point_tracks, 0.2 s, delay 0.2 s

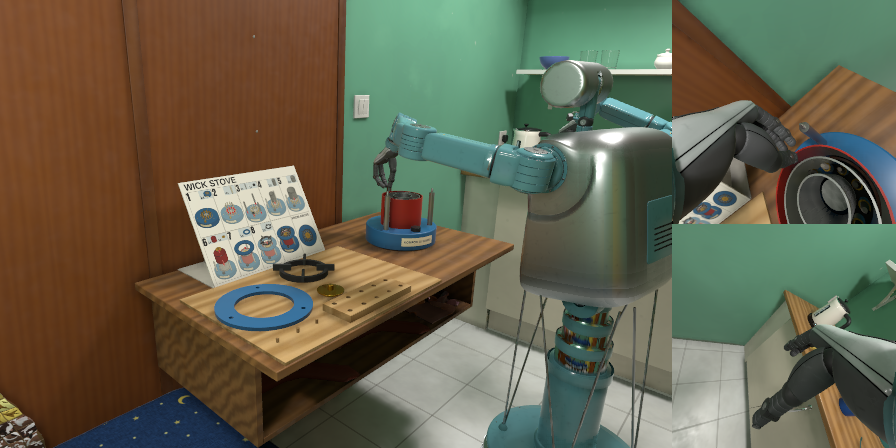R 884 -274 1853, -2 96 29, -13 -29 95, 96, tips 15 -12 123, 21 106 124, 4 106 125. L 180 -140 1682, 12 97 20, 72 5 -69, 7, tips 15 -36 124, 24 -57 126, 6 -58 125. Base. Camera 538, 2 -96 -29
0: (568.3, 120.6, 1.818)
1: (572.4, 154.5, 1.798)
2: (555.0, 150.1, 1.908)
3: (0.015, -0.012, 0.123)
4: (0.021, 0.106, 0.124)
5: (0.004, 0.106, 0.125)
10: (382.7, 148.7, 1.657)
11: (389.2, 183.0, 1.673)
12: (383.1, 183.0, 1.691)
13: (0.015, -0.036, 0.124)
14: (0.024, -0.057, 0.126)
15: (0.006, -0.058, 0.125)
base: (0.000, 0.000, 0.000)

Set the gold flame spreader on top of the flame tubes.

10: (382.7, 148.1, 1.657)
11: (389.9, 182.4, 1.670)
12: (382.5, 182.4, 1.692)
13: (0.015, -0.029, 0.125)
14: (0.024, -0.066, 0.127)
15: (0.006, -0.054, 0.121)
